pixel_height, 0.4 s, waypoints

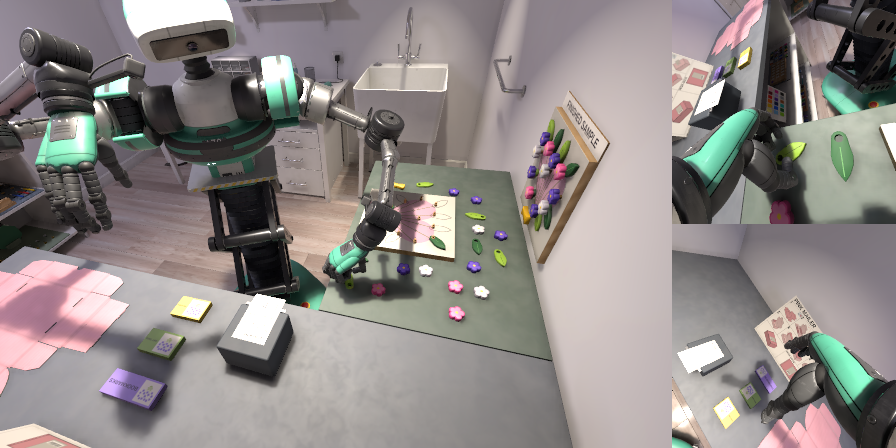R -380 276 408, 0 100 0, 19 0 -98, 96, tips 15 -12 123, 21 106 124, 4 106 125, -13 107 122, -28 104 102. L -14 648 541, 8 100 1, 99 -8 12, 19, tips 17 -24 107, 17 -71 108, 6 -44 74, -10 -40 66, -21 -39 60. Base. Camera 667, -4 65 76, 100 7 0

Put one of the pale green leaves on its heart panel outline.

R114200390 L346275016500500501499t499500499i500500500m500500500r500500500l500500500 B500500500
